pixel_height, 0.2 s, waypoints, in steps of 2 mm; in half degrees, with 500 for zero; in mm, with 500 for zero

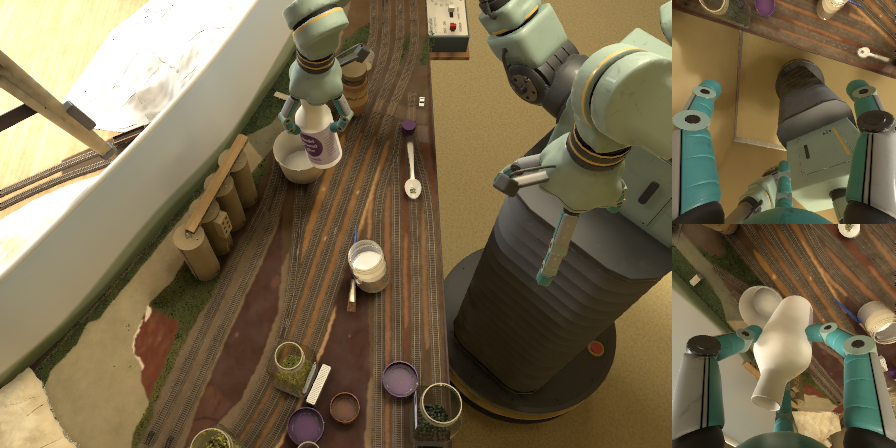R -64 851 677, -6 100 4, 5 4 -100, 58, tips 0 -36 146, 31 17 146, -35 20 146. L 253 673 368, 0 100 0, -69 0 73, 142, tips 0 82 147, 71 -41 147, -71 -41 147. Camera 2031, -3 88 48, 100 3 0

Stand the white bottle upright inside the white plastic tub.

R299104585509498515485t500527490i469483485m534480484 L553217679500500500500
